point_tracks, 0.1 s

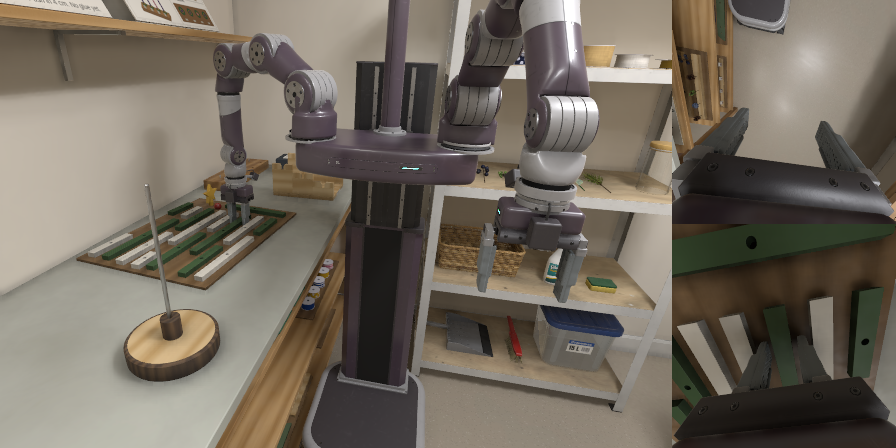R -324 -13 1304, -2 92 40, 95 14 -29, 38. L 263 87 551, -2 92 39, 98 10 -19, 94. Base. Camera 531, 2 -92 -39
0: (235.5, 184.8, 1.256)
1: (231.1, 217.8, 1.312)
2: (246.1, 220.2, 1.296)
10: (539.7, 205.4, 0.504)
11: (564.1, 290.1, 0.540)
12: (478.3, 279.3, 0.562)
base: (0.000, 0.000, 0.000)

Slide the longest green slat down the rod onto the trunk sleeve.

0: (235.6, 185.1, 1.257)
1: (236.0, 218.8, 1.307)
2: (241.2, 219.7, 1.301)
10: (539.6, 205.3, 0.504)
11: (563.9, 290.0, 0.540)
12: (478.2, 279.1, 0.562)
